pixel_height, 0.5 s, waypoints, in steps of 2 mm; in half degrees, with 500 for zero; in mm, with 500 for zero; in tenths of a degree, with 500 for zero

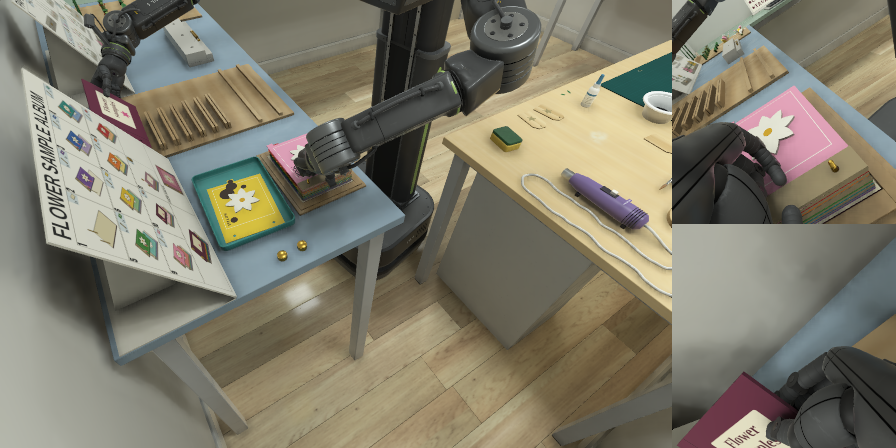R -534 467 776, 43 5 -90, -69 66 -29, 0, tips 12 35 104, 20 44 105, 4 45 105, -9 36 47, -18 35 43. L -22 527 566, 14 98 13, 57 3 -82, 11, tips 14 -23 91, 15 -55 92, 6 -37 54, -9 -36 48, -18 -34 44. Base. Camera 1368, 1 77 64, 100 -1 0

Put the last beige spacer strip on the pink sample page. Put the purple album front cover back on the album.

R105093451501499500500t503532481i496486492m500486492r501499500l500500500 L323176421500500501507t499505501i499494500m500501507r500502505l500501504 B501500500
